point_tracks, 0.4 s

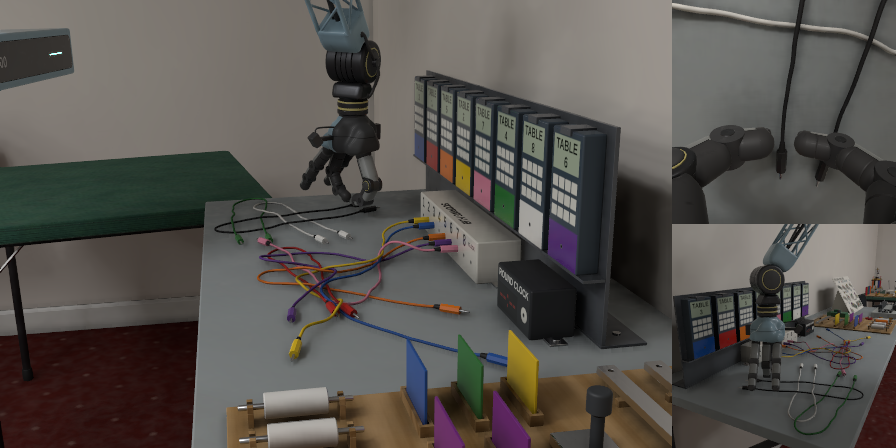R 31 -45 1579, -1 95 31, -57 -26 78, 16, tips 0 -21 158, 30 124 157, 0 19 160, -30 125 157. Base. Camera 411, -3 -96 -27
0: (351.4, 141.7, 1.542)
1: (356.0, 202.9, 1.565)
2: (345.4, 198.6, 1.593)
3: (0.000, -0.021, 0.158)
4: (0.030, 0.124, 0.157)
5: (0.000, 0.019, 0.160)
6: (-0.030, 0.125, 0.157)
base: (0.000, 0.000, 0.000)

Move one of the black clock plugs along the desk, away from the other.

0: (360.7, 152.6, 1.560)
1: (364.0, 212.4, 1.586)
2: (355.9, 209.0, 1.608)
3: (0.000, -0.016, 0.158)
5: (0.000, 0.014, 0.160)
